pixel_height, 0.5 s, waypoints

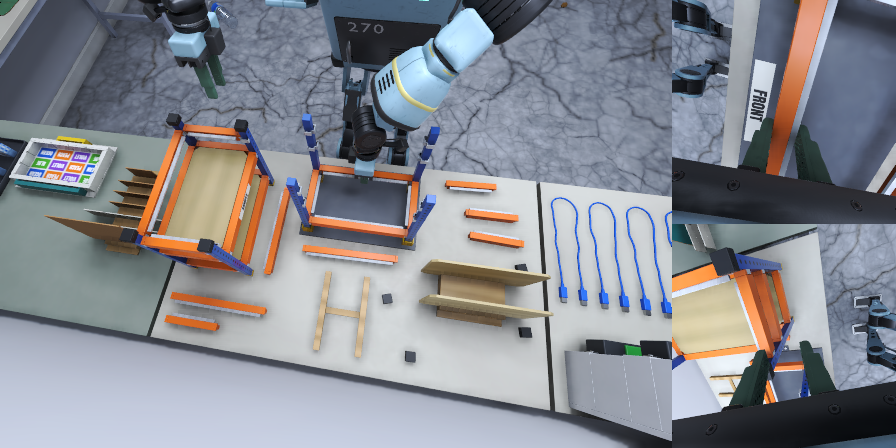R -283 505 503, -3 98 -21, 15 21 97, 36. L 46 766 424, 0 100 0, -16 0 -99, 25. Base. Camera 834, -4 94 34, 100 5 0

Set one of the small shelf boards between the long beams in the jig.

R215085330 L364174068500500500514 B500500500
